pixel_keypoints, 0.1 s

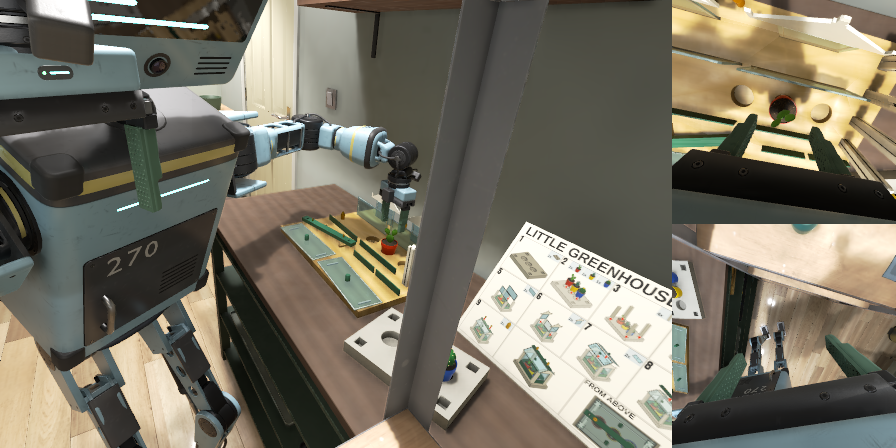R -198 -3 279, -7 89 44, -50 35 -79, 110. L 173 -4 1111, -7 90 44, 49 41 -77, 72. Base. Camera 600, 7 -89 -44

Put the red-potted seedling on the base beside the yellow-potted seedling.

R195233499 L561442502565507502547489502 B500500500
